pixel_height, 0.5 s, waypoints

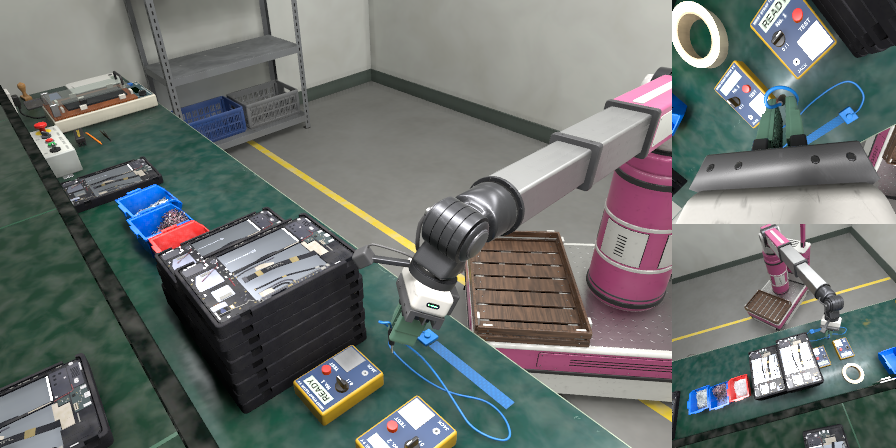R 56 580 558, -40 91 -12, -4 12 99, 9. Camera 715, -4 56 83, 100 8 0

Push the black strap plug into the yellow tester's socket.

R374348087513484503491
